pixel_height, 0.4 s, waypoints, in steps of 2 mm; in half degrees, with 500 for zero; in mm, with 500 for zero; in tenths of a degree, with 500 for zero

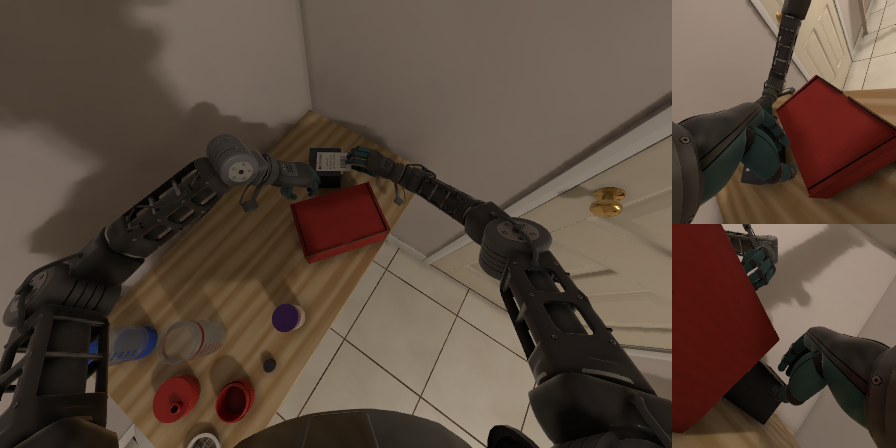R 54 624 472, -76 48 43, -52 -85 2, 24, tips 15 27 125, 21 67 126, 4 66 126, -12 67 121. L -92 534 304, -3 99 11, -95 1 -31, 30, tips 15 -24 124, 21 -69 125, 4 -70 125, -13 -70 121. Base. Camera 1522, 0 93 38, 100 0 0

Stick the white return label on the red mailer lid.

R347162448500500500499t500500500i500500500m500500500r500500500 L301193494500500500501t500500500i500500500m500500500r500500500 B500500500
